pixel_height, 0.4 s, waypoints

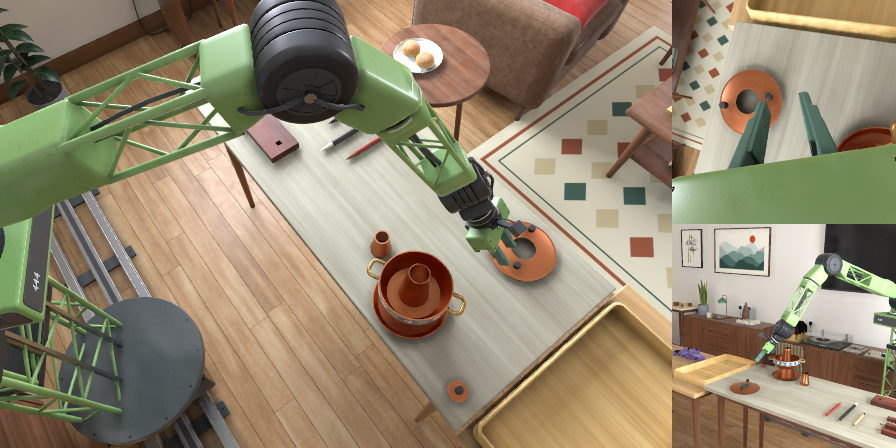R 354 965 434, 55 79 -27, -44 1 -90, 38. Camera 1109, -3 88 47, 100 3 0

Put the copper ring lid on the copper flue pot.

R527258073500504499500
